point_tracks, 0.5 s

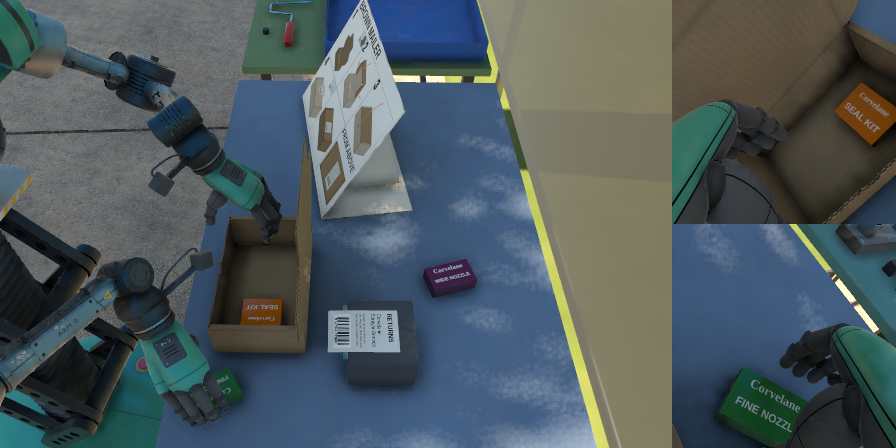R -200 247 874, 11 58 81, 53 65 -54, 75, tips 15 2 125, 21 92 125, 4 92 125, -12 93 122, -27 94 108. L -167 5 969, -14 61 78, -96 -26 3, 86, tips 15 4 124, 21 -97 125, 4 -97 125, -13 -98 122, -28 -97 106. Base. Camera 876, 0 -65 -76
0: (181.0, 351.2, 0.777)
1: (194.6, 357.9, 0.900)
2: (219.3, 407.1, 0.848)
3: (0.015, 0.002, 0.125)
4: (0.021, 0.092, 0.125)
5: (0.004, 0.092, 0.125)
6: (-0.012, 0.093, 0.122)
7: (-0.027, 0.094, 0.108)
10: (238.6, 179.6, 0.875)
11: (208.7, 217.9, 0.970)
12: (267.6, 234.1, 0.967)
13: (0.015, 0.004, 0.124)
14: (0.021, -0.097, 0.125)
15: (0.004, -0.097, 0.125)
16: (-0.013, -0.098, 0.122)
17: (-0.028, -0.097, 0.106)
base: (0.000, 0.000, 0.000)

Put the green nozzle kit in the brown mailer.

0: (185.7, 359.8, 0.792)
1: (198.4, 365.2, 0.915)
2: (222.9, 414.1, 0.863)
4: (0.021, 0.090, 0.125)
5: (0.004, 0.090, 0.125)
6: (-0.012, 0.091, 0.122)
7: (-0.027, 0.093, 0.108)
10: (238.7, 179.7, 0.875)
11: (208.8, 217.9, 0.970)
12: (267.5, 234.2, 0.967)
13: (0.015, 0.003, 0.124)
14: (0.021, -0.098, 0.125)
16: (-0.012, -0.098, 0.122)
17: (-0.028, -0.098, 0.106)
